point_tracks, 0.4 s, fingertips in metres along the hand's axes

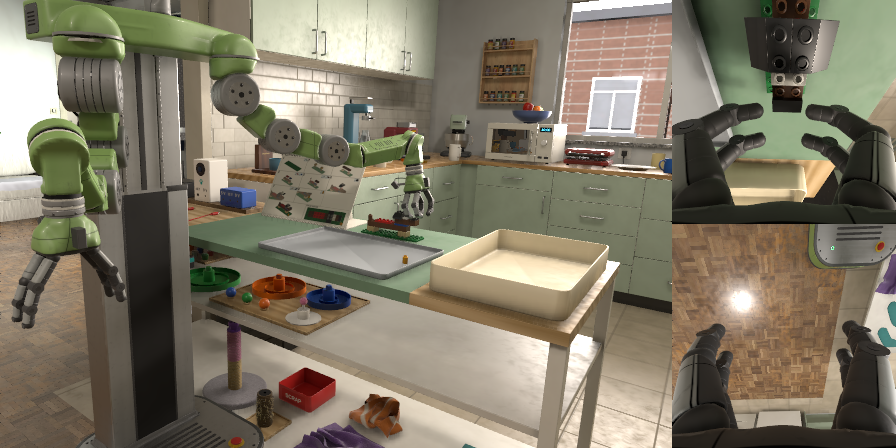R -434 131 817, -3 98 21, 61 -15 78, 126, tips 18 -74 147, 18 74 147, -18 74 147, -18 -74 147. L 286 -20 1691, 14 99 9, 59 -16 80, 41, tips 18 29 131, 18 -28 131, -18 -28 131, -18 28 131. Base. Camera 407, 3 -98 -21
0: (65.1, 231.6, 0.792)
1: (22.6, 315.6, 0.760)
2: (114.0, 291.2, 0.874)
3 thumb: (0.018, -0.074, 0.147)
4 index: (0.018, 0.074, 0.147)
5 middle: (-0.018, 0.074, 0.147)
6 ring: (-0.018, -0.074, 0.147)
10: (414.7, 182.1, 1.679)
11: (423.0, 215.9, 1.715)
12: (414.9, 218.5, 1.666)
13 thumb: (0.018, 0.029, 0.131)
14 index: (0.018, -0.028, 0.131)
15 middle: (-0.018, -0.028, 0.131)
16 ring: (-0.018, 0.028, 0.131)
base: (0.000, 0.000, 0.000)

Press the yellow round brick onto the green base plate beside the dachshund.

0: (64.9, 231.6, 0.792)
1: (22.6, 315.7, 0.760)
2: (113.9, 291.2, 0.874)
10: (413.7, 180.1, 1.636)
11: (420.4, 214.7, 1.677)
12: (413.9, 217.4, 1.624)
